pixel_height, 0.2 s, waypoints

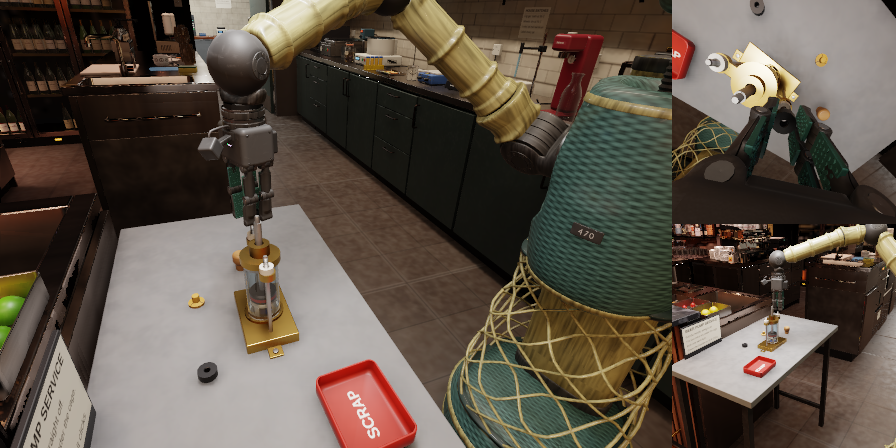R -136 292 576, 0 100 0, -66 0 75, 24. Base. Camera 496, 1 48 87, 100 -3 0

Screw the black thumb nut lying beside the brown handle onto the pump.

R251217185500501501476 B500500500
